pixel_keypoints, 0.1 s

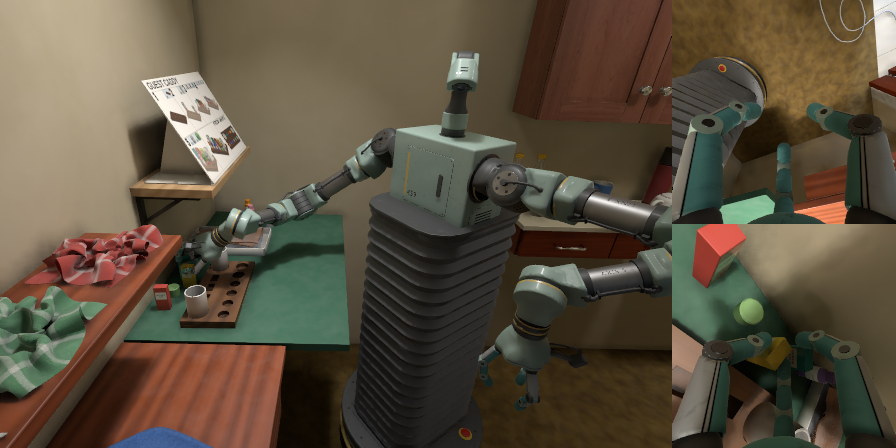R -471 126 1165, -78 53 33, -23 -73 64, 33, tips 0 -24 147, 21 12 147, -21 12 147. L 352 331 750, -4 90 43, 8 43 -90, 60, tips 0 38 146, 33 -19 146, -33 -19 146. Base. Camera 1511, 4 -90 -43

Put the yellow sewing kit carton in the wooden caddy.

R376529500350566503351550497t500505500i496497500m504497500 L686674500681765504663721496t500500500i500500500m500500500 B500500500
